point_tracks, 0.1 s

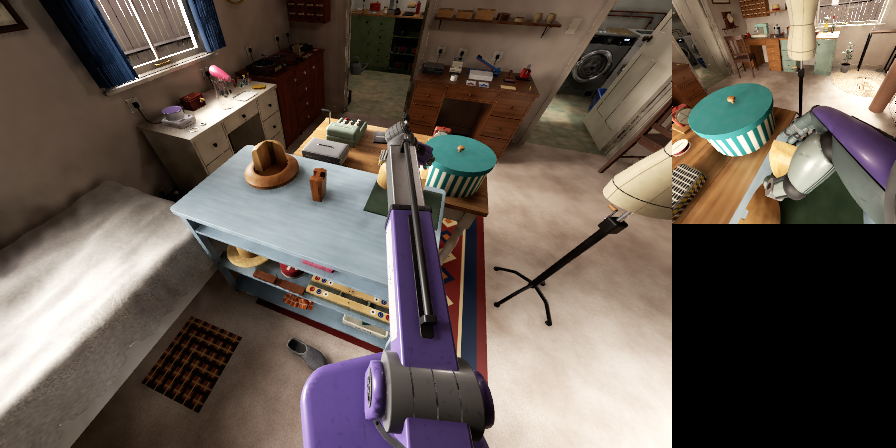R 334 -276 963, 10 1 100, 96 26 -10, 60, tips 14 10 123, 21 85 123, 4 85 123, -13 86 120, -28 87 105. Base. Head -12 49. Camera 754, 0 -66 -75
0: (425.0, 145.6, 0.843)
1: (407.0, 153.2, 0.967)
2: (426.6, 157.8, 0.959)
3: (0.014, 0.010, 0.123)
4: (0.021, 0.085, 0.123)
5: (0.004, 0.085, 0.123)
6: (-0.013, 0.086, 0.120)
7: (-0.028, 0.087, 0.105)
base: (0.000, 0.000, 0.000)
head: (-0.201, 0.849)

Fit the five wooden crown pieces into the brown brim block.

0: (433.1, 152.4, 0.833)
1: (413.7, 159.1, 0.957)
2: (434.1, 164.2, 0.948)
3: (0.015, 0.008, 0.122)
4: (0.021, 0.086, 0.123)
5: (0.004, 0.086, 0.123)
